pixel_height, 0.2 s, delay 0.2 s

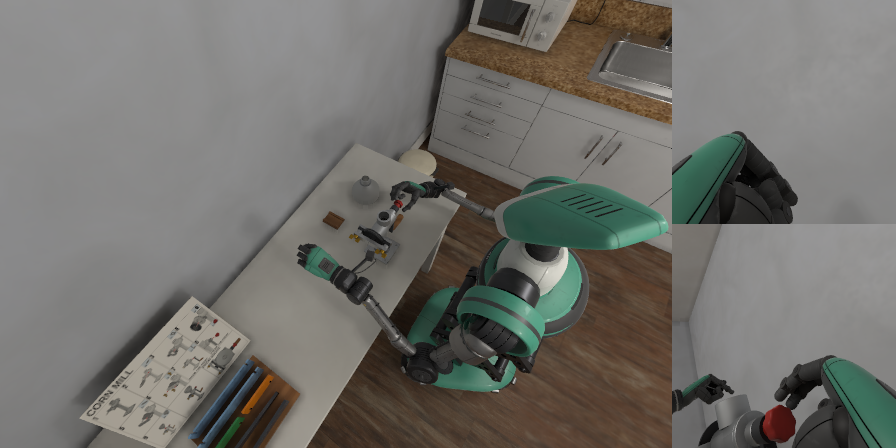R 143 1058 706, -59 0 -81, -59 -68 43, 46, tips 15 16 124, 24 77 125, 7 77 125, -10 40 66, -22 39 59. L -182 922 466, -61 52 60, 52 83 -20, 0, tips 21 -44 80, 17 -48 124, 6 -44 75, -10 -40 66, -22 -39 59. Base. Camera 1257, -8 86 51, 100 9 0

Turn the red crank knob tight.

R399202200519500527501t500500500i500500500r500500499l500500500 L305247335500500500500t500500500i500501500m500500501r500500500l500500500 B500500500
